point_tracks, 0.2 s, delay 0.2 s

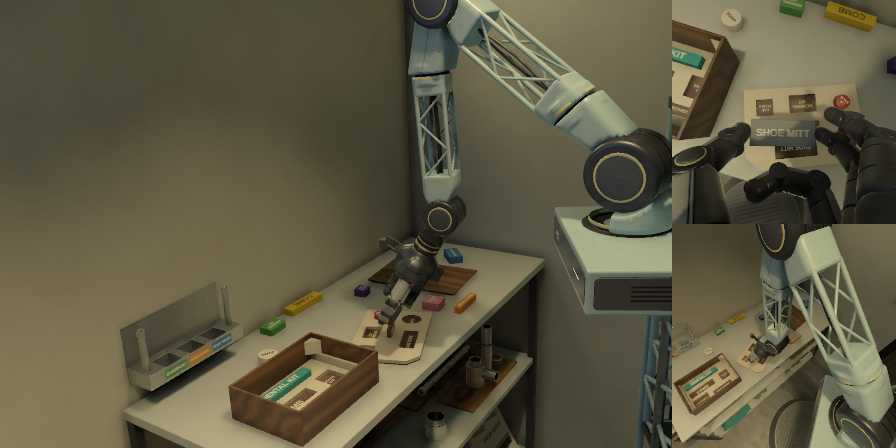R 137 198 1695, -39 79 47, 36 -33 87, 85, tips 0 -57 176, 30 61 178, 0 52 178, -30 -25 119. Camera 838, -6 -95 -31
0: (413.1, 266.8, 1.639)
1: (384.7, 314.2, 1.649)
2: (397.5, 295.4, 1.741)
3: (0.000, -0.057, 0.176)
4: (0.030, 0.061, 0.178)
5: (0.000, 0.052, 0.178)
6: (-0.030, -0.025, 0.119)

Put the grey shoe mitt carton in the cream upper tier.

0: (432.3, 281.0, 1.679)
1: (406.5, 327.3, 1.687)
2: (412.7, 310.7, 1.769)
3: (0.000, -0.052, 0.176)
4: (0.030, 0.060, 0.178)
5: (0.000, 0.046, 0.178)
6: (-0.030, -0.025, 0.120)
